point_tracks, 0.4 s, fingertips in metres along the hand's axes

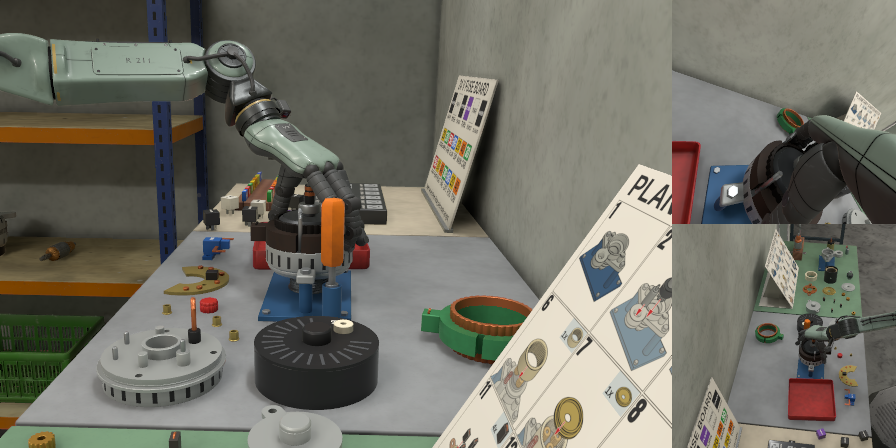R -30 13 892, 6 98 19, 79 7 -60, 115, tips 20 -16 146, 27 131 147, 5 125 149, -16 119 145. Base. Camera 323, 2 -97 -25
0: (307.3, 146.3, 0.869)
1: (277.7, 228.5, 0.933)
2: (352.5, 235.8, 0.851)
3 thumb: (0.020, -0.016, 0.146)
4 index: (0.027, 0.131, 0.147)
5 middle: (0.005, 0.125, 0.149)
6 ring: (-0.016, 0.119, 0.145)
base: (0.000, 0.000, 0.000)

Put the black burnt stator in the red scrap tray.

0: (306.6, 146.8, 0.871)
1: (278.7, 229.0, 0.932)
2: (348.4, 236.1, 0.856)
3 thumb: (0.020, 0.030, 0.152)
4 index: (0.027, 0.100, 0.154)
5 middle: (0.005, 0.113, 0.151)
6 ring: (-0.016, 0.114, 0.147)
